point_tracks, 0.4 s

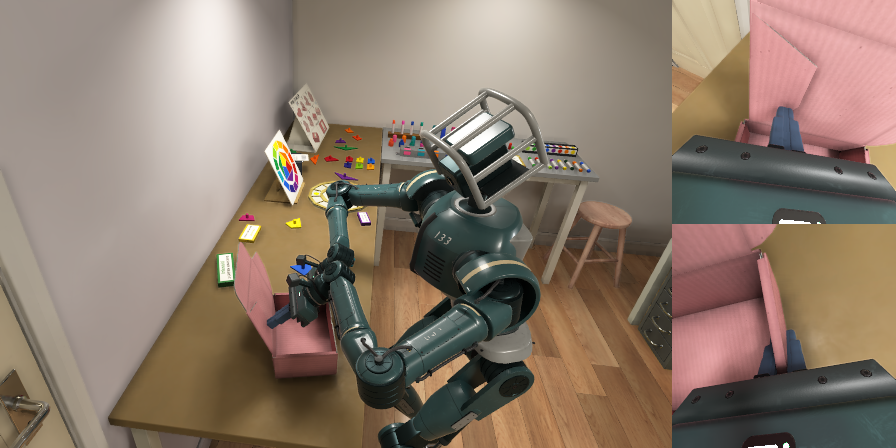R -104 244 1291, -56 74 37, -13 -53 84, 9. L -157 245 1080, -79 57 22, -15 -53 83, 0. Base. Camera 916, 5 -85 -52
0: (322.4, 277.1, 1.246)
1: (300.4, 308.3, 1.279)
2: (299.8, 301.7, 1.303)
10: (309.3, 295.5, 1.053)
11: (271.8, 318.5, 1.088)
12: (272.0, 324.3, 1.071)
base: (0.000, 0.000, 0.000)

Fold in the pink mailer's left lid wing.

0: (323.5, 277.9, 1.249)
1: (300.7, 308.6, 1.280)
2: (299.9, 303.0, 1.301)
10: (318.1, 298.5, 1.040)
11: (280.7, 320.0, 1.082)
12: (280.4, 325.9, 1.066)
